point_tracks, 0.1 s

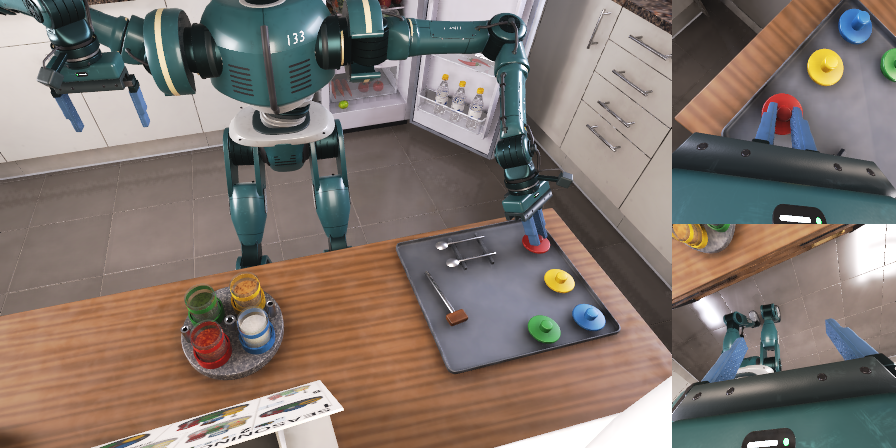R -415 -190 806, 2 68 73, -99 9 -6, 110. L 453 28 979, 39 86 34, -73 51 -45, 20. Base. Camera 785, -2 -68 -73
0: (81.3, 58.4, 0.718)
1: (146.1, 117.8, 0.810)
2: (74.1, 123.1, 0.802)
10: (523.4, 188.4, 0.939)
11: (532.1, 240.2, 0.970)
12: (541.4, 230.9, 0.988)
base: (0.000, 0.000, 0.000)

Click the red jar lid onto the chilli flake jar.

0: (81.2, 58.3, 0.718)
1: (146.1, 117.7, 0.810)
2: (74.1, 123.0, 0.802)
10: (521.7, 180.5, 0.914)
11: (532.0, 231.9, 0.949)
12: (537.0, 227.3, 0.958)
